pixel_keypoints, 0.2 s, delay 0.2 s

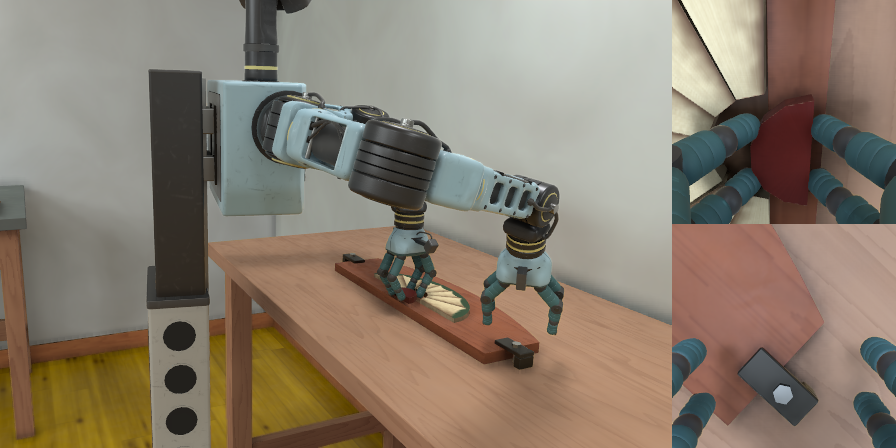R 309 153 1055, 9 85 51, 94 10 -33, 87, tips 19 -52 131, 19 51 131, -19 52 131, -19 -51 131. L 143 136 1290, -2 98 22, -90 8 -44, 27, tips 19 22 130, 19 -21 131, -19 -21 131, -19 22 131. Base. Camera 453, 3 -97 -22

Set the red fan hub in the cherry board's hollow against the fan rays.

R686546500648628501717642499t500500500i500500500m500500500r500500500 L565510494557598498582587501t500507500i500492500m500492500r500507500
